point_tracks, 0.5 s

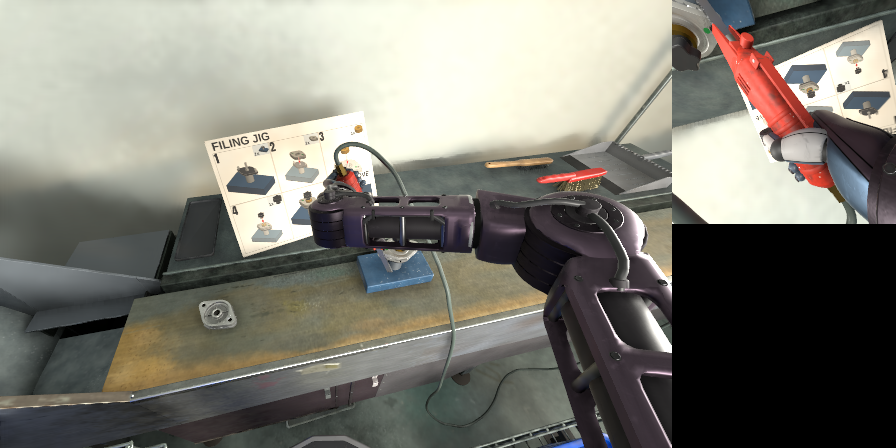R 54 -95 549, 57 -66 49, -53 16 83, 0, tips 45 51 80, 23 45 98, 6 24 75, -6 22 77, -16 29 76. Base. Head 22 45. Camera 574, 0 -71 -71
0: (326.7, 214.2, 0.490)
1: (364.4, 175.0, 0.540)
2: (358.4, 178.0, 0.557)
3: (0.045, 0.051, 0.080)
4: (0.023, 0.045, 0.098)
5: (0.006, 0.024, 0.075)
6: (-0.006, 0.022, 0.077)
7: (-0.016, 0.029, 0.076)
base: (0.000, 0.000, 0.000)
head: (0.376, 0.787)

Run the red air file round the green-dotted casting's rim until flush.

0: (328.4, 214.1, 0.490)
1: (365.5, 174.1, 0.540)
2: (359.4, 177.1, 0.556)
3: (0.039, 0.064, 0.069)
4: (0.018, 0.036, 0.094)
5: (0.005, 0.025, 0.072)
6: (-0.006, 0.022, 0.074)
7: (-0.014, 0.027, 0.072)
head: (0.375, 0.787)
